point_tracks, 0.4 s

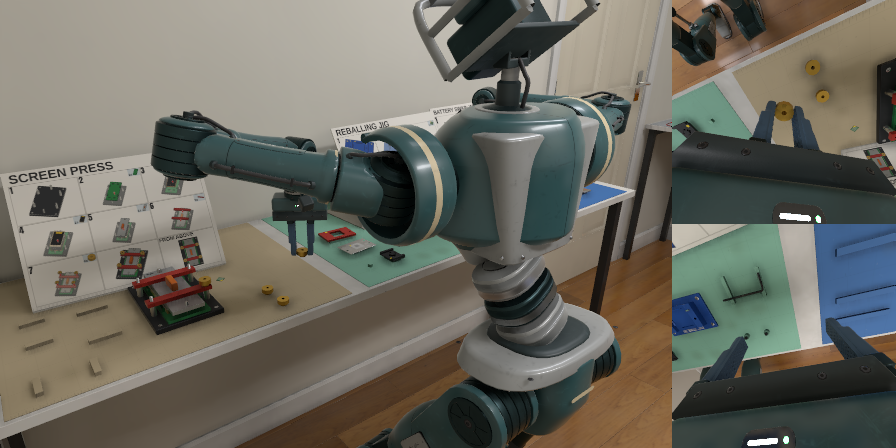R 406 -141 1465, 2 93 36, 82 -22 53, 110. L -72 53 1101, 2 93 38, -100 2 1, 24. Base. Camera 564, -2 -93 -37
0: (482.1, 131.1, 1.422)
1: (462.6, 177.2, 1.431)
2: (493.6, 169.4, 1.499)
10: (298.6, 194.4, 1.056)
11: (290.9, 247.9, 1.102)
12: (311.6, 247.6, 1.101)
base: (0.000, 0.000, 0.000)

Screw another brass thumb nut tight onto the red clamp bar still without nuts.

0: (482.1, 131.2, 1.422)
1: (462.6, 177.3, 1.431)
2: (493.6, 169.5, 1.499)
10: (277.2, 196.1, 1.024)
11: (276.2, 252.3, 1.064)
12: (284.9, 249.9, 1.074)
